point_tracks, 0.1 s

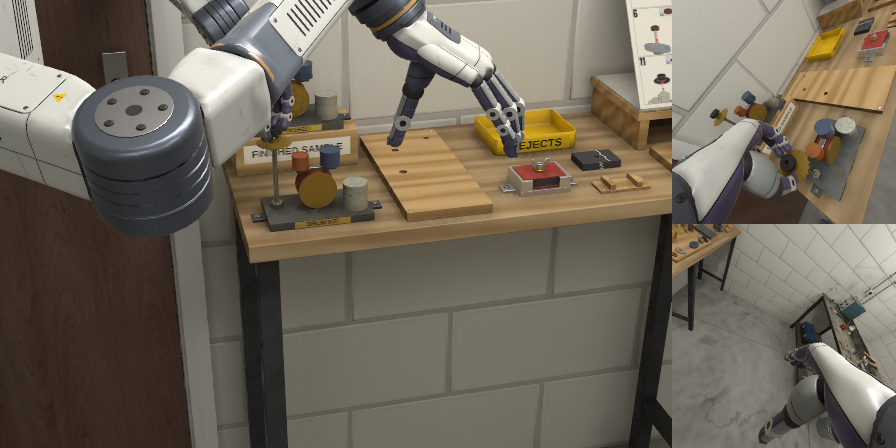R 121 -90 1073, 2 89 46, 100 3 -9, 96, tips 15 -12 123, 21 106 124, 4 106 125, -13 107 122, -28 104 102. L -99 -151 1610, 2 89 45, -36 43 -83, 32, tips 15 -23 124, 24 -70 126, 6 -71 125, -9 -40 66, -21 -39 59. Base. Camera 757, -2 -89 -46
0: (455.5, 23.3, 1.018)
1: (395.5, 135.0, 1.078)
2: (507.8, 137.3, 1.068)
3: (0.015, -0.012, 0.123)
4: (0.021, 0.106, 0.124)
5: (0.004, 0.106, 0.125)
6: (-0.013, 0.107, 0.122)
7: (-0.028, 0.104, 0.102)
10: (267.4, 51.5, 1.556)
11: (264.4, 131.8, 1.589)
12: (278.1, 120.1, 1.632)
13: (0.015, -0.023, 0.124)
14: (0.024, -0.070, 0.126)
15: (0.006, -0.071, 0.125)
16: (-0.009, -0.040, 0.066)
17: (-0.021, -0.039, 0.059)
base: (0.000, 0.000, 0.000)

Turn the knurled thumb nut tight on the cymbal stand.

0: (455.9, 23.8, 1.018)
1: (395.8, 135.4, 1.078)
2: (508.1, 137.7, 1.067)
10: (268.4, 51.9, 1.555)
11: (270.7, 132.5, 1.587)
12: (273.1, 120.0, 1.633)
13: (0.015, -0.024, 0.124)
17: (-0.021, -0.038, 0.059)
base: (0.000, 0.000, -0.001)
